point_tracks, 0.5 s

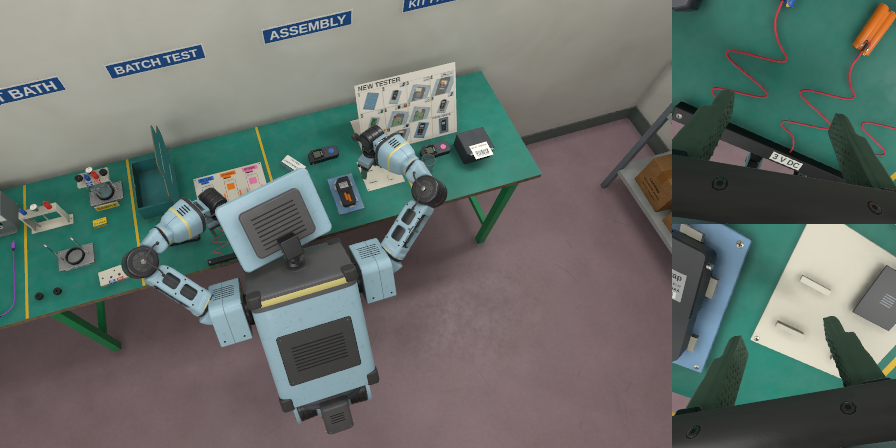R 131 -215 1971, 1 46 89, 54 -75 38, 65. L -413 13 1854, -1 43 90, 84 -48 24, 80. Base. Camera 1733, -1 -46 -89
0: (369.8, 150.9, 1.865)
1: (362.6, 176.3, 1.955)
2: (373.6, 161.2, 1.988)
10: (217.7, 212.0, 1.745)
11: (236.2, 220.0, 1.866)
12: (212.2, 233.0, 1.842)
base: (0.000, 0.000, 0.000)

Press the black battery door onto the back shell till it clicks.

0: (384.4, 137.1, 1.903)
1: (372.4, 158.6, 2.002)
2: (391.4, 151.7, 2.017)
10: (217.7, 212.0, 1.746)
11: (236.2, 220.1, 1.866)
12: (212.2, 233.1, 1.842)
